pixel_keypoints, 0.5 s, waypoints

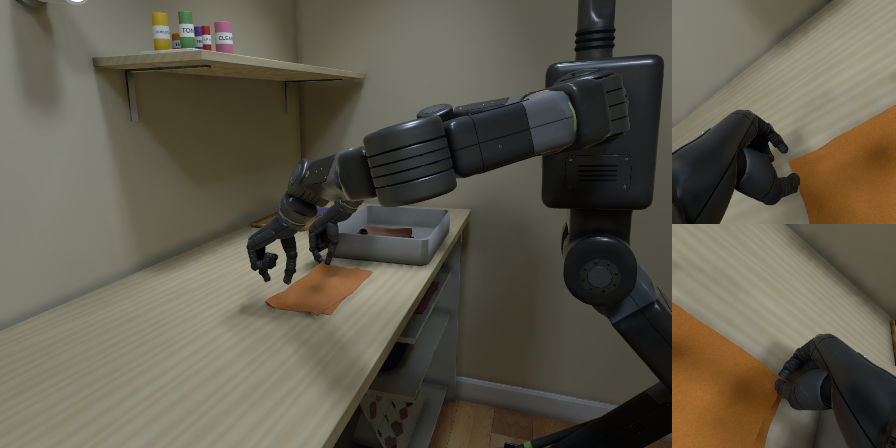R -18 88 1196, 12 98 13, -92 6 40, 0, tips 16 49 122, 16 63 124, 7 45 62, -10 43 56, -22 42 51. L -117 104 972, 7 95 30, 92 5 -39, 17, tips 15 -24 124, 15 -70 125, 7 -43 74, -10 -40 66, -21 -39 60. Base. Camera 1191, -2 -97 -24

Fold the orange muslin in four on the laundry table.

R486480499496552498487553501t501515493i502485495m500500501r501499500l500500500 L462502458474593462460589461t500500500i500500500m500500499r500500499l500500499 B500499500
